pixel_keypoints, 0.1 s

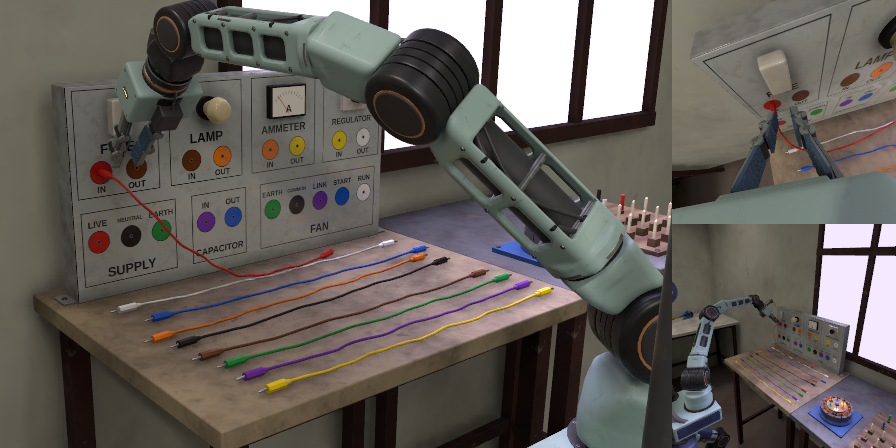R -310 -106 1289, -45 49 74, 80 -14 58, 24. Base. Camera 504, 2 -96 -28

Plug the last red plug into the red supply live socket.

R341315512309388517338384514 B500500500
